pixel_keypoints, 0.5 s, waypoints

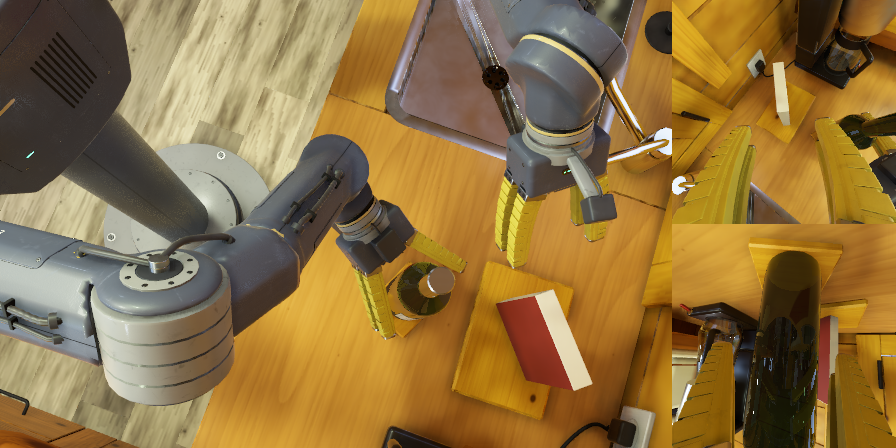R 124 108 871, 56 72 42, 74 -66 14, 110. L 254 19 720, 18 71 68, -95 31 -7, 76. Camera 1002, 2 -18 -98

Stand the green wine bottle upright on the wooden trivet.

R495419396509571401581474403 L717405500676540500745504500
